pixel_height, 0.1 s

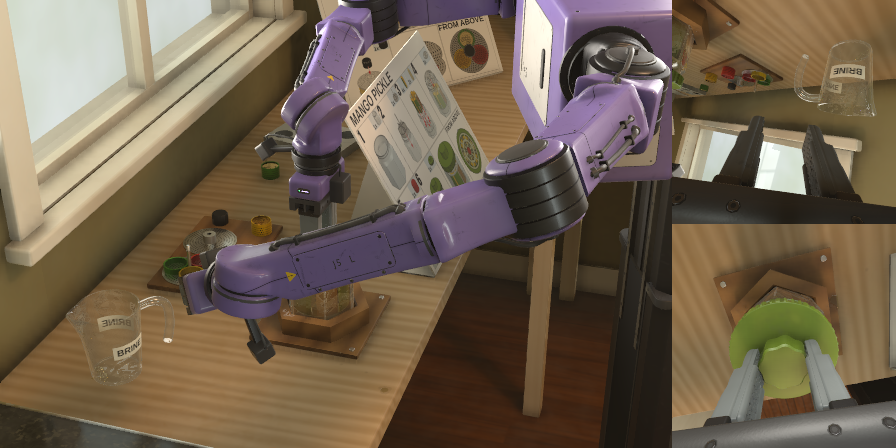R -45 808 1414, 0 100 0, 38 0 93, 40. L -190 767 1224, -36 53 77, -90 1 -43, 38. Base. Camera 944, -1 48 88, 100 3 0

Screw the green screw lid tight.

R318241135500503500491 L204288178500500500500 B500500500
